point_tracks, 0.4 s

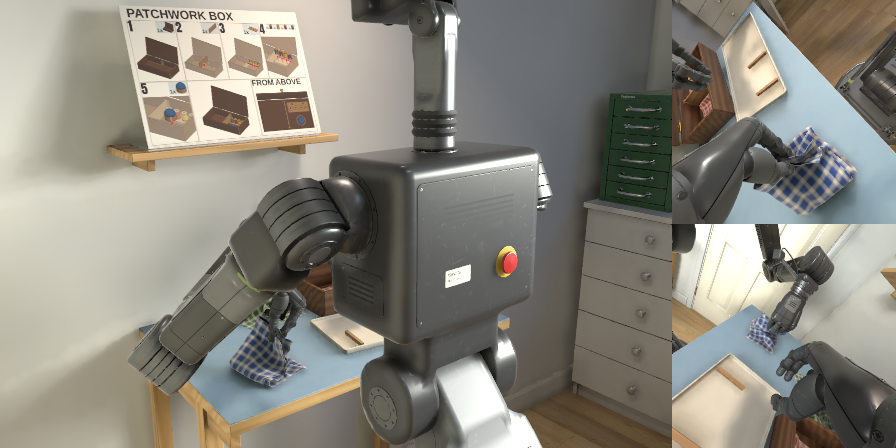R 30 121 1381, -15 98 13, -80 -4 -60, 26, tips 15 26 124, 24 67 125, 6 67 125, -10 40 66, -21 39 59. L -122 230 1229, -32 94 11, -73 -17 -66, 0, tips 14 -38 126, 25 -48 125, 7 -51 126, -10 -43 56, -22 -41 51. Base. Camera 604, -2 -97 -26
0: (356.0, 224.3, 1.365)
1: (355.6, 275.1, 1.395)
2: (339.9, 275.3, 1.367)
3: (0.015, 0.026, 0.124)
4: (0.024, 0.067, 0.125)
5: (0.006, 0.067, 0.125)
6: (-0.010, 0.040, 0.066)
7: (-0.021, 0.039, 0.059)
10: (294.0, 280.5, 1.215)
11: (271.9, 334.5, 1.222)
12: (279.7, 335.0, 1.235)
13: (0.014, -0.038, 0.126)
14: (0.025, -0.048, 0.125)
15: (0.007, -0.051, 0.126)
16: (-0.010, -0.043, 0.056)
17: (-0.022, -0.041, 0.051)
base: (0.000, 0.000, 0.000)

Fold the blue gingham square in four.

0: (355.7, 224.3, 1.366)
1: (355.3, 275.0, 1.395)
2: (339.6, 275.2, 1.367)
4: (0.024, 0.068, 0.125)
5: (0.006, 0.067, 0.126)
10: (301.6, 287.0, 1.232)
11: (276.2, 339.4, 1.234)
12: (283.7, 340.4, 1.247)
13: (0.016, -0.061, 0.118)
14: (0.021, -0.039, 0.121)
15: (0.006, -0.041, 0.121)
16: (-0.010, -0.043, 0.055)
17: (-0.021, -0.041, 0.051)
